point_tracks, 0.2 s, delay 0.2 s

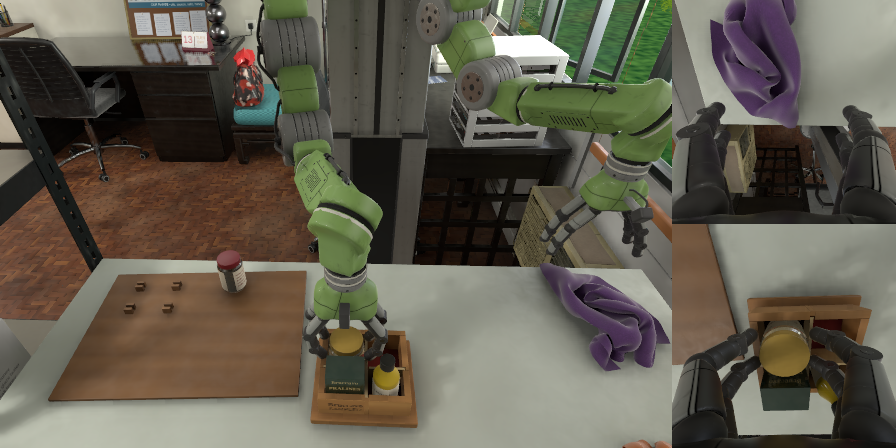R 17 194 684, 2 79 62, 100 2 -6, 57, tips 19 -37 146, 18 36 146, -18 37 146, -18 -36 146. L 466 35 770, 2 79 61, -100 -2 6, 126, tips 18 74 147, 18 -74 147, -18 -74 147, -18 74 147. Base. Camera 645, -2 -79 -61
0: (344.8, 291.2, 0.610)
1: (321.6, 341.2, 0.686)
2: (368.9, 342.9, 0.682)
3: (0.019, -0.037, 0.146)
4: (0.018, 0.036, 0.146)
5: (-0.018, 0.037, 0.146)
6: (-0.018, -0.036, 0.146)
10: (615.3, 187.1, 0.696)
11: (548.8, 241.4, 0.774)
12: (631.4, 243.1, 0.766)
13: (0.018, 0.074, 0.147)
14: (0.018, -0.074, 0.147)
15: (-0.018, -0.074, 0.147)
16: (-0.018, 0.074, 0.147)
base: (0.000, 0.000, 0.000)

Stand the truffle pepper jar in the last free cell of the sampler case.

0: (334.4, 267.5, 0.600)
1: (314.7, 322.2, 0.674)
2: (358.1, 323.4, 0.670)
3: (0.019, -0.033, 0.146)
4: (0.018, 0.030, 0.146)
5: (-0.018, 0.031, 0.146)
6: (-0.018, -0.031, 0.146)
10: (615.5, 187.3, 0.696)
11: (548.9, 241.6, 0.774)
12: (631.5, 243.3, 0.765)
